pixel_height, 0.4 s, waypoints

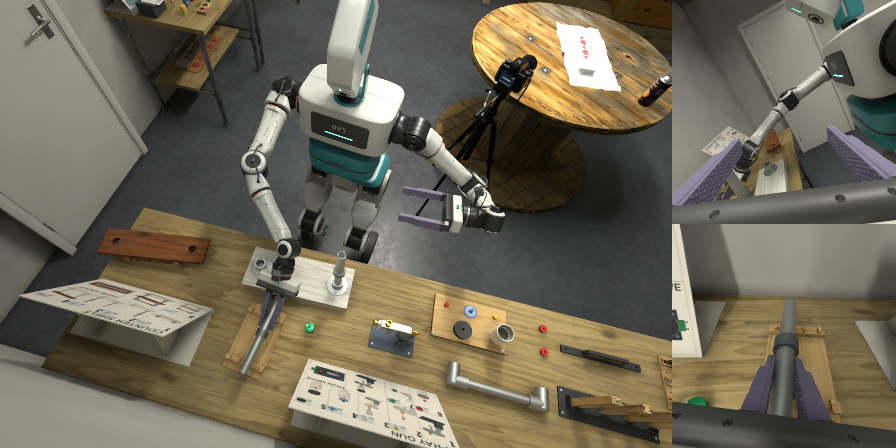R -168 1124 269, -26 62 -74, -93 5 37, 26. L 252 860 572, -97 7 25, 26 32 91, 128. Base. Camera 1194, 4 87 50, 100 -5 0

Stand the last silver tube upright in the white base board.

R261301154512529461474 L404202334500500500500 B500500500
